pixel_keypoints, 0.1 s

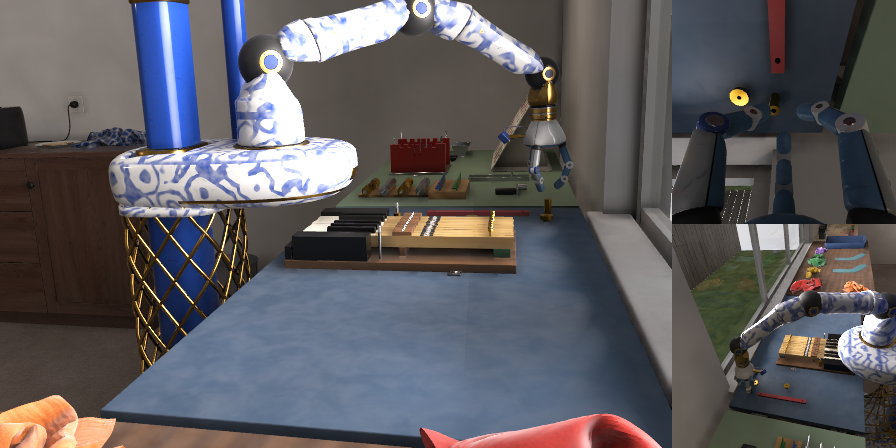R 489 -95 1598, 10 97 23, 68 -24 69, 34, tips 0 -25 147, 22 12 147, -22 12 147. Base. Camera 1137, -5 -97 -23

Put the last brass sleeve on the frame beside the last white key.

R710366494703446492715440495t500500500i501501500m500500500 B500500500
